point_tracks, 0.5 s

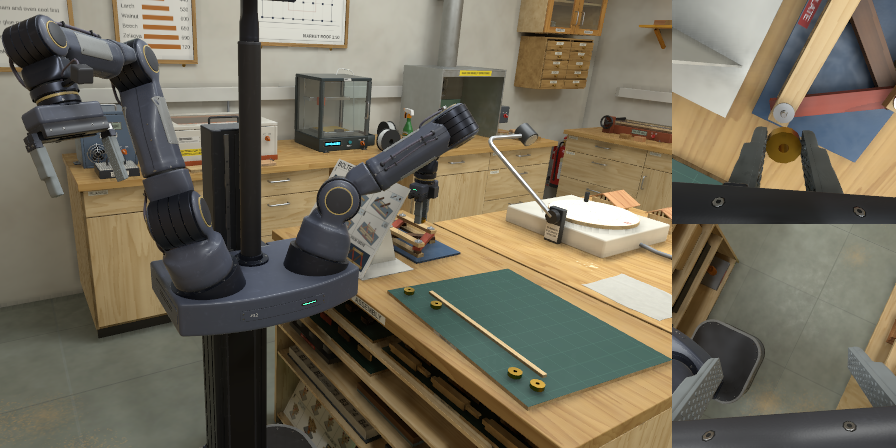R -392 -69 852, 32 94 12, -48 27 -84, 110. L 270 -17 1708, -4 94 33, 59 -24 77, 29. Base. Camera 675, 4 -94 -33
0: (60.2, 106.8, 0.838)
1: (121.9, 172.0, 0.907)
2: (51.0, 188.5, 0.798)
10: (423.4, 181.1, 1.669)
11: (423.3, 215.8, 1.727)
12: (416.1, 219.4, 1.689)
base: (0.000, 0.000, 0.000)

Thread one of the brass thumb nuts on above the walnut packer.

0: (60.4, 106.7, 0.837)
1: (122.1, 172.0, 0.906)
2: (51.2, 188.6, 0.797)
10: (422.3, 185.1, 1.675)
11: (421.3, 219.8, 1.730)
12: (415.9, 222.7, 1.701)
